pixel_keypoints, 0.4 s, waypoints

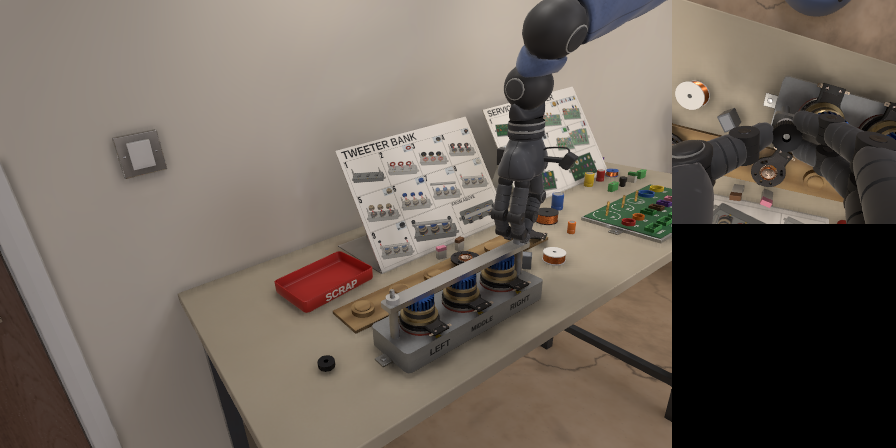R 353 9 844, 12 91 39, -72 35 -59, 16, tips 0 -20 175, 15 17 176, -15 19 176. Base. Camera 1382, -11 -91 -40

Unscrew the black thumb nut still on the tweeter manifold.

R685414499680500498683507501t500534482i500475488m500474489 B500500500
